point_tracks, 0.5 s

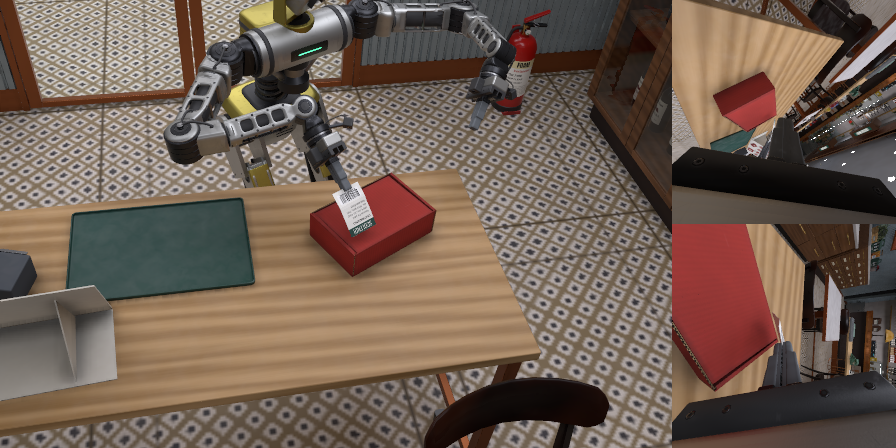R 22 -90 1750, 48 88 -3, 40 -24 -89, 0. L 354 -253 1879, -36 92 -15, 40 1 -92, 0. Base. Camera 1377, 5 -70 -71
0: (320.1, 141.2, 1.753)
1: (342.5, 186.5, 1.759)
2: (345.9, 184.1, 1.741)
10: (489.1, 82.0, 1.896)
11: (475.8, 123.4, 1.870)
12: (471.3, 124.3, 1.888)
base: (0.000, 0.000, 0.000)

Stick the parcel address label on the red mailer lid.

0: (344.5, 127.3, 1.793)
1: (366.5, 171.6, 1.799)
2: (370.0, 169.1, 1.781)
10: (489.1, 81.7, 1.896)
11: (475.8, 123.1, 1.869)
12: (471.3, 124.0, 1.888)
